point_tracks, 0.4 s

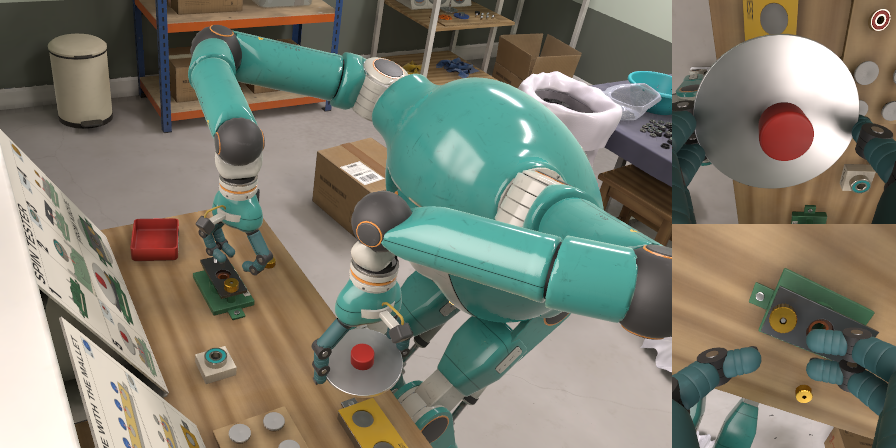R -169 69 1135, -10 82 56, -82 -39 42, 30, tips 0 -24 129, 12 23 131, -12 23 131. L 31 190 919, -10 82 56, -88 18 -43, 93, tips 0 58 146, 12 -53 147, -12 -51 147. Base. Camera 797, 10 -82 -56
0: (236.9, 204.5, 1.068)
1: (246.7, 269.9, 1.125)
2: (224.2, 257.6, 1.146)
3: (0.000, -0.024, 0.129)
4: (0.012, 0.023, 0.131)
5: (-0.012, 0.023, 0.131)
10: (368.7, 294.5, 0.852)
11: (320.7, 372.7, 0.895)
12: (392.2, 350.2, 0.944)
13: (0.000, 0.058, 0.146)
14: (0.012, -0.053, 0.147)
15: (-0.012, -0.051, 0.147)
base: (0.000, 0.000, 0.000)

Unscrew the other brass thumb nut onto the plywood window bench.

0: (233.3, 210.8, 1.063)
1: (241.0, 277.6, 1.117)
2: (222.8, 262.4, 1.145)
10: (369.0, 293.9, 0.852)
11: (325.9, 370.6, 0.898)
12: (387.9, 351.1, 0.940)
13: (0.000, 0.042, 0.146)
14: (0.012, -0.040, 0.148)
15: (-0.012, -0.044, 0.147)
